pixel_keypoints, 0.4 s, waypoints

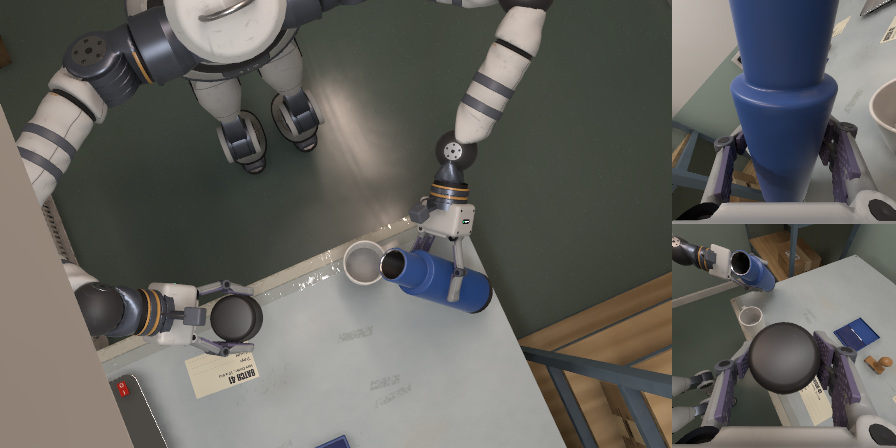R -145 143 1082, 72 14 68, -8 99 -12, 70. L 167 105 1219, -14 98 17, -68 -22 70, 71. Camera 1378, -1 -12 -99

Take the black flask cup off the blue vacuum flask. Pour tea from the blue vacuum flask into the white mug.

R322632471394591474393672475 L608486518587580518616597513
